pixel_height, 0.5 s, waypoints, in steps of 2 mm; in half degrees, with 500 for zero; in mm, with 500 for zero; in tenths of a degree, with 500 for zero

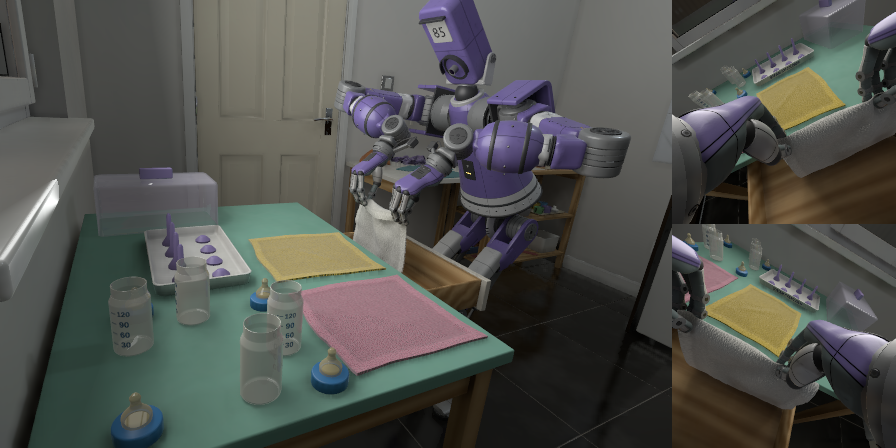R 109 269 1083, 8 99 -14, -88 0 -47, 0, tips 17 45 122, 22 60 126, 3 56 125, -13 51 121. L 183 269 944, -7 99 14, 88 0 47, 0, tips 15 -43 123, 17 -59 126, 4 -57 125, -12 -52 122. Base. Camera 1142, 2 30 95, 100 -7 0

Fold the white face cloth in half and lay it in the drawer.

R374207425501500501500t501522489i498480492m501493497r500500500 L408224425501500501499t504476488i502520492m500507497r500499500 B500500500
